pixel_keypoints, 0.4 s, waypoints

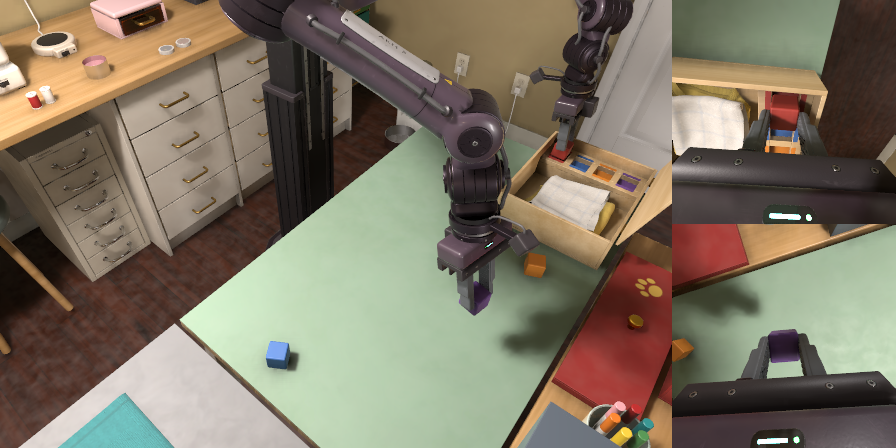R 219 109 746, 18 82 54, -79 45 -42, 33. L 530 -192 1109, 12 75 65, 65 -56 52, 33. Base. Camera 759, -1 -70 -72

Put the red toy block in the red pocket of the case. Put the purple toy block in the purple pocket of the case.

R637509500643598491634608509 L736307504730372502722385507 B500500500
